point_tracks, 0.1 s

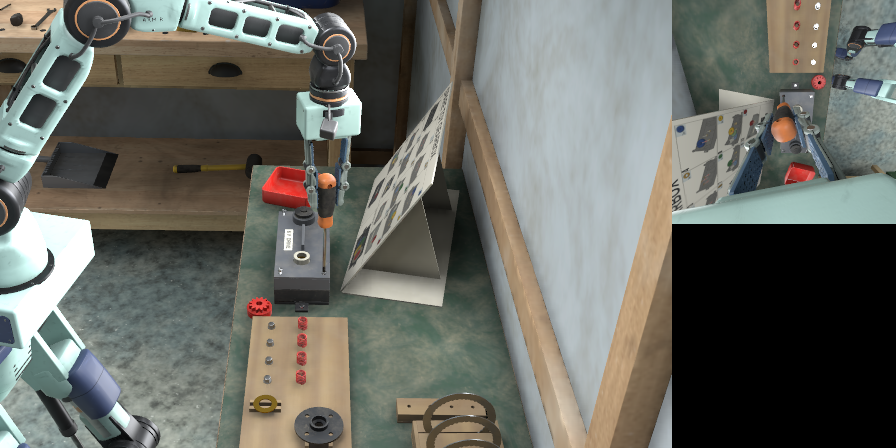R -17 -53 1536, -3 83 56, -96 12 -24, 32. Base. Camera 1051, 3 -83 -56
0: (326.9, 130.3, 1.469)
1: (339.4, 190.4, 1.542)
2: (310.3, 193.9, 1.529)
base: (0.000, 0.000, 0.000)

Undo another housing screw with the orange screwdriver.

0: (325.6, 132.3, 1.471)
1: (327.9, 192.0, 1.544)
2: (319.7, 196.2, 1.532)
